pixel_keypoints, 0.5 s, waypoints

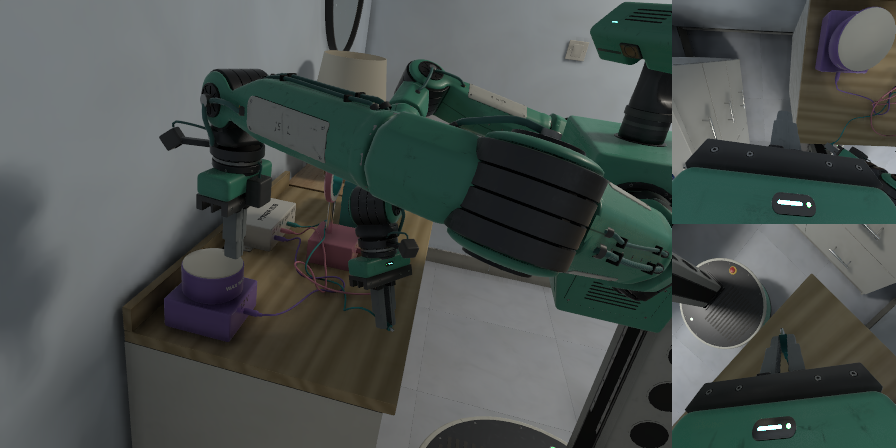R 89 172 897, 11 98 14, -78 17 -61, 11. L -143 34 700, -12 90 41, 37 -34 86, 0. Base. Camera 588, 12 -90 -41

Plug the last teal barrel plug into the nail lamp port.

R547500548558583567556590570 L401413500 B500500500
